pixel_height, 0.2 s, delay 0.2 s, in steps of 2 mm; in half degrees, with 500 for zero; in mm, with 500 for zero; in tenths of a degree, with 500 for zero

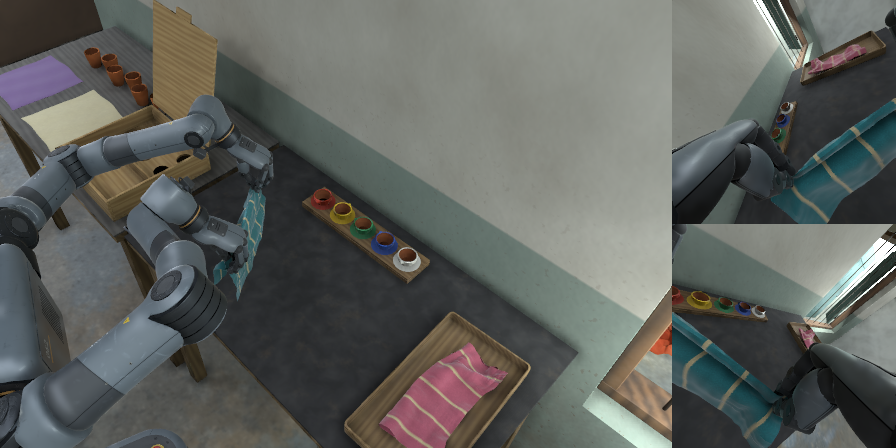R -222 953 782, 0 100 -1, 99 0 -13, 0, tips 16 33 122, 23 46 123, 6 46 124, -13 47 121. L -191 946 1012, 0 100 0, -99 0 13, 0, tips 14 -38 124, 23 -47 124, 6 -48 125, -13 -47 121. Base. Camera 1945, 0 73 68, 100 0 0

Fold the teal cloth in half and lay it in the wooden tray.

R233258496t506535482i498478488m500490494r500500500 L257186500500500500500t510459476i498523487m500513493r499499500
